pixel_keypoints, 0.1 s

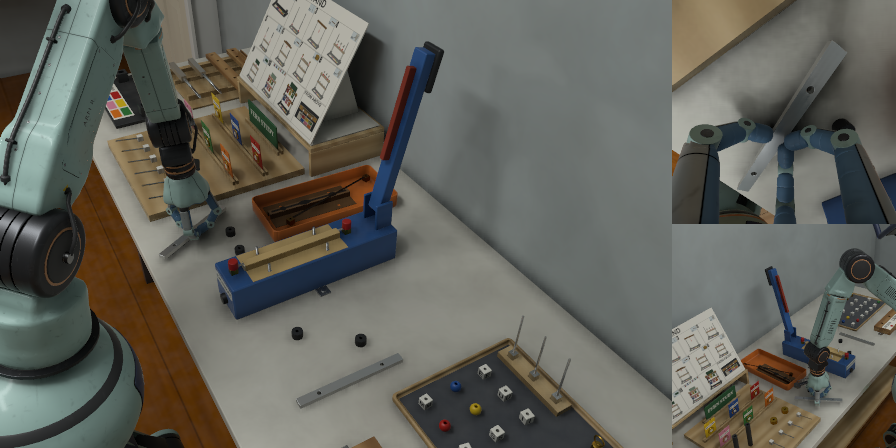R -293 19 1351, 9 81 57, 85 24 -47, 10, tips 0 -22 133, 6 6 132, -6 6 133. Base. Camera 863, 0 -78 -62

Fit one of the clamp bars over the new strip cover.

R348423486357495485364498489t500508496i494494494m507494494
